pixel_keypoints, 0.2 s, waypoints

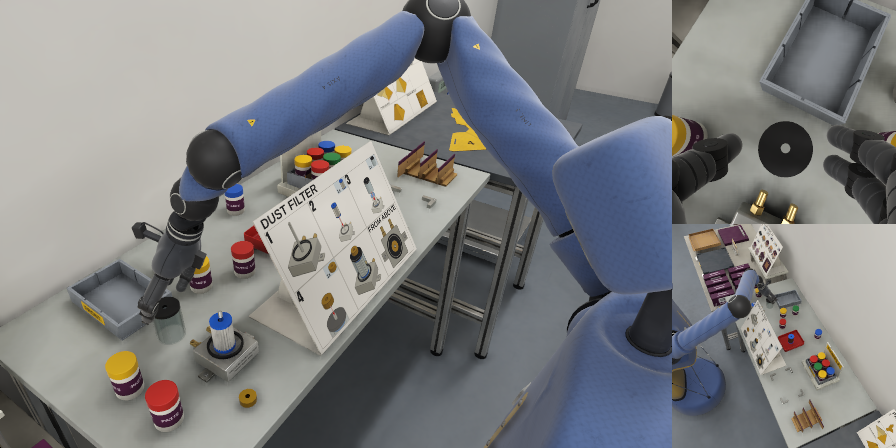R -336 141 969, -40 70 59, 23 -54 81, 77, tips 0 -50 177, 15 49 178, -15 49 178. Base. Camera 774, 1 -83 -56

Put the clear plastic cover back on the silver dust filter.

R345582534321661537344615528t500504500i500497500m500497500 B500500500
